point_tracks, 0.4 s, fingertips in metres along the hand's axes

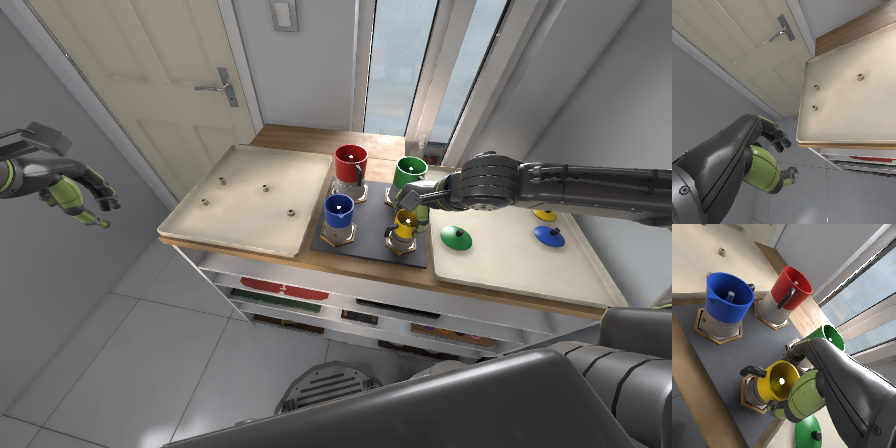R 170 -8 528, 1 64 77, -27 -74 61, 52, tips 15 12 124, 24 79 125, 6 78 125, -9 41 58, -21 40 53. L -413 -21 400, 1 63 78, 36 72 -59, 31, tips 16 -24 124, 23 -69 125, 6 -70 125, -10 -40 66, -21 -39 59. Base. Camera 500, 0 -64 -77
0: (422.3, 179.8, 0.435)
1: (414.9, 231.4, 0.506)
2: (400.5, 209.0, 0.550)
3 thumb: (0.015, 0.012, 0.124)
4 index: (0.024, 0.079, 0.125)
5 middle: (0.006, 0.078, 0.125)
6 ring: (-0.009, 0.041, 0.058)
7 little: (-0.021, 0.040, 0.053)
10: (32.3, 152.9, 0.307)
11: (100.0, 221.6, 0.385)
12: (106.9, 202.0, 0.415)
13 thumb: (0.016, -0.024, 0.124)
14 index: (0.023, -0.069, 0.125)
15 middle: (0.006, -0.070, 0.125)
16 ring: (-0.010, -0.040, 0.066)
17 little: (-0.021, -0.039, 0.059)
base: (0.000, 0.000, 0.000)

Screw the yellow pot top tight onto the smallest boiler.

0: (422.2, 179.7, 0.437)
1: (403.1, 227.9, 0.514)
2: (411.5, 212.2, 0.545)
3 thumb: (0.017, 0.029, 0.122)
4 index: (0.023, 0.069, 0.124)
5 middle: (0.006, 0.069, 0.123)
6 ring: (-0.010, 0.042, 0.057)
7 little: (-0.021, 0.041, 0.051)
10: (32.1, 153.0, 0.307)
11: (99.9, 221.6, 0.386)
12: (106.7, 202.1, 0.415)
13 thumb: (0.015, -0.024, 0.124)
16 ring: (-0.010, -0.040, 0.065)
